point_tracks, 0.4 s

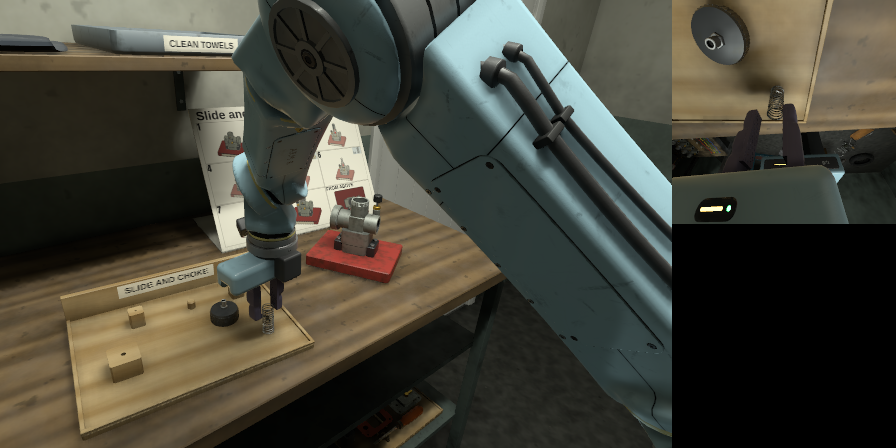R -92 114 604, -5 90 43, 68 -28 68, 27. Base. Camera 420, 6 -91 -42
0: (271.2, 227.1, 0.553)
1: (259.4, 307.1, 0.588)
2: (284.2, 294.2, 0.619)
base: (0.000, 0.000, 0.000)

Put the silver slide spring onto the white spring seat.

0: (271.2, 227.0, 0.553)
1: (266.7, 303.2, 0.597)
2: (277.4, 297.6, 0.610)
